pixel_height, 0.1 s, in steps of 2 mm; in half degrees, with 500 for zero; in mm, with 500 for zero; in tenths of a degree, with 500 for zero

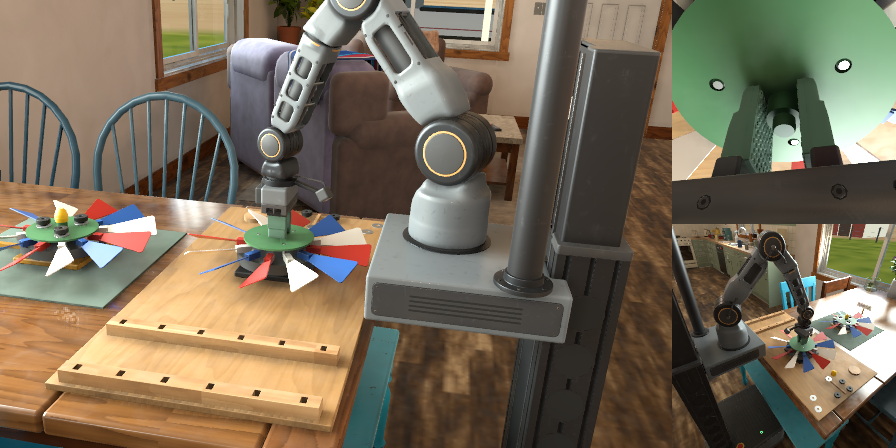R -99 493 1275, 0 100 1, -18 1 -98, 21. Base. Camera 1353, 1 35 94, 100 -4 0

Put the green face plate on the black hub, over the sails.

R278231428500500500479 B500500500
